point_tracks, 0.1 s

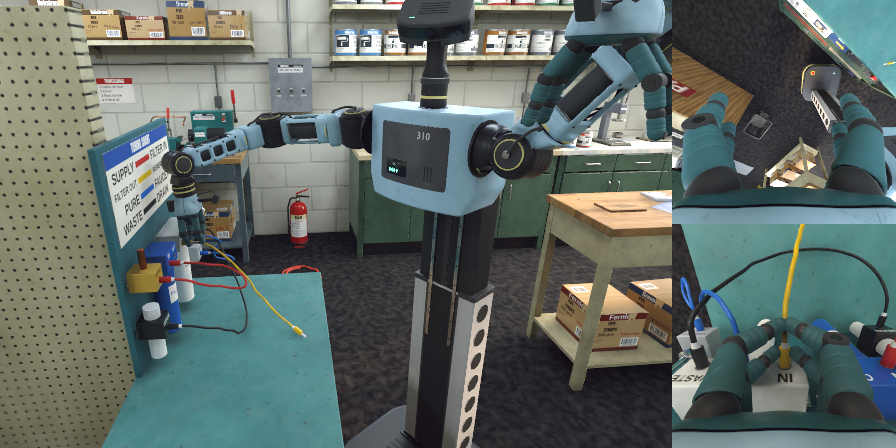R -399 44 1215, 10 93 36, 10 36 -93, 0, tips 19 -4 129, 19 6 131, -19 13 131, -19 -11 130. L 295 -119 487, 1 93 36, -65 -27 71, 112, tips 19 66 131, 19 -66 131, -19 -66 131, -19 66 131. Base. Camera 724, 0 -93 -36
0: (185.4, 198.5, 1.171)
1: (195.6, 237.0, 1.224)
2: (194.1, 239.8, 1.205)
3: (0.019, -0.004, 0.129)
4: (0.019, 0.006, 0.131)
5: (-0.019, 0.013, 0.131)
6: (-0.019, -0.011, 0.130)
10: (617.6, 0.5, 0.444)
11: (536.3, 113.3, 0.534)
12: (662.1, 124.4, 0.440)
13: (0.019, 0.066, 0.131)
14: (0.019, -0.066, 0.131)
15: (-0.019, -0.066, 0.131)
16: (-0.019, 0.066, 0.131)
base: (0.000, 0.000, 0.000)

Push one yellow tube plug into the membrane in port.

0: (185.7, 198.7, 1.172)
1: (196.9, 235.4, 1.237)
2: (193.5, 241.8, 1.194)
3: (0.019, -0.022, 0.132)
4: (0.019, 0.023, 0.131)
5: (-0.019, 0.023, 0.132)
6: (-0.019, -0.023, 0.131)
10: (617.7, 0.4, 0.444)
11: (536.3, 113.2, 0.534)
12: (662.0, 124.4, 0.440)
